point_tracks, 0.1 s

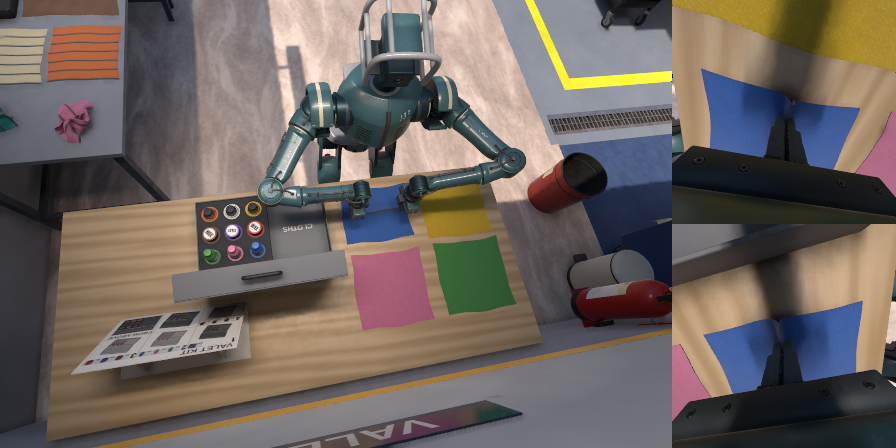R 64 -45 1346, -10 31 94, -16 -94 29, 2. L 268 -67 1375, -10 31 94, 16 94 -30, 2. Base. Camera 1287, 10 -31 -94
0: (356.2, 200.4, 1.233)
1: (351.8, 214.4, 1.343)
2: (350.8, 209.1, 1.349)
10: (410.3, 194.8, 1.261)
11: (401.8, 209.0, 1.371)
12: (400.6, 203.9, 1.378)
base: (0.000, 0.000, 0.000)

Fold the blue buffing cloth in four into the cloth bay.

0: (357.1, 197.0, 1.211)
1: (352.5, 211.6, 1.321)
2: (351.5, 206.1, 1.328)
10: (412.1, 191.3, 1.240)
11: (403.4, 206.0, 1.350)
12: (402.1, 200.7, 1.357)
